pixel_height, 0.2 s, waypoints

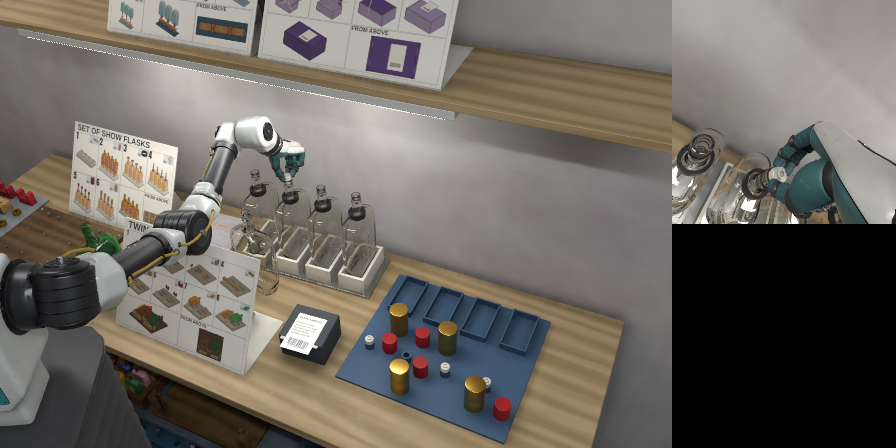R -212 1022 1415, 0 100 0, 54 0 84, 12, tips 18 33 124, 23 61 125, 6 60 125, -10 43 56, -22 42 51. Base. Camera 1328, -5 65 76, 100 8 0

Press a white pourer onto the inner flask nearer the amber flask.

R286178292500502500488t501527489i498484494m499489495r500500500l500500500 B501500500
